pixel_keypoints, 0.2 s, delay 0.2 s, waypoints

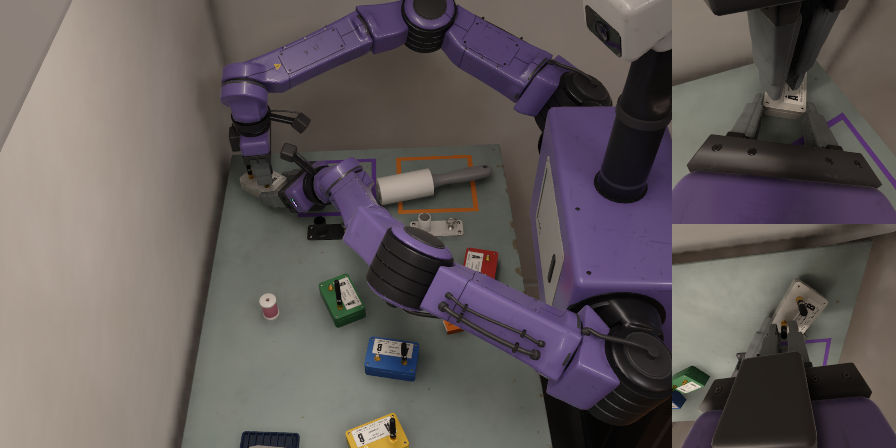R -135 -95 1352, 8 65 76, -6 -76 65, 15. L -111 -68 1378, -62 0 79, 61 -63 48, 54. Base. Camera 1815, -8 -65 -76

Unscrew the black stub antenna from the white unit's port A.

R417354499428429503427419496 L479441500453430498432461501 B500500500
